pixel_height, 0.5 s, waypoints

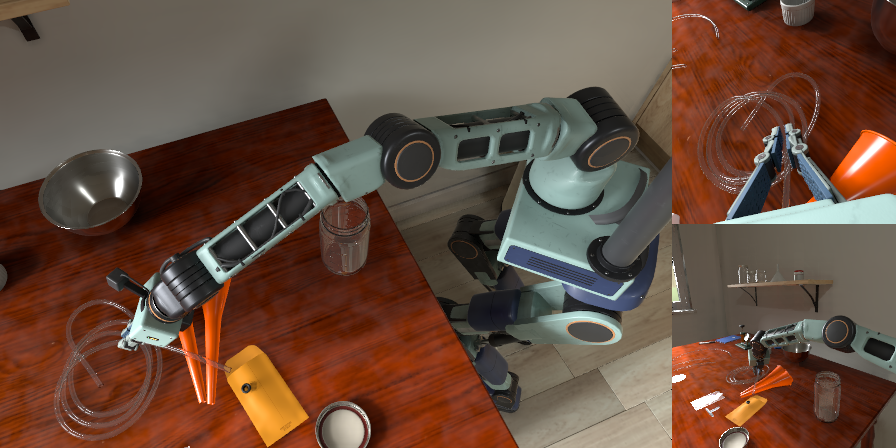R -377 895 362, -59 81 2, 6 1 100, 8. Camera 928, -1 83 56, 100 1 0

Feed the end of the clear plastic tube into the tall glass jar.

R126335034500500500492
